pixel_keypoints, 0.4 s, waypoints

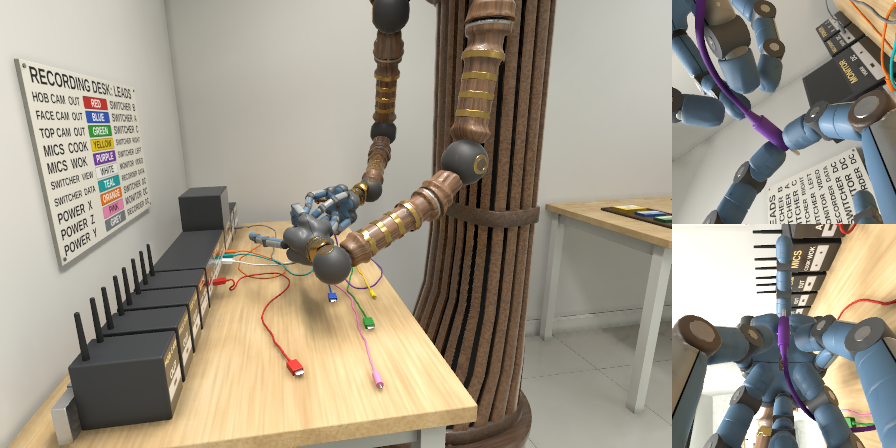R -65 -12 1111, -62 35 -70, 64 75 -19, 31, tips 0 -25 179, 25 0 179, 0 25 179, -25 0 179. L -110 5 1082, -36 -29 89, 14 93 35, 5, tips 0 13 163, 116 0 177, 0 -12 163, -116 0 177. Base. Camera 436, -3 -97 -25

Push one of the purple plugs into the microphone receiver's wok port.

R496475485462485484476509482t500500500i501500500m500500500r500500500 L472522500460505499458497501t500494496m498510493r500500500 B500500500
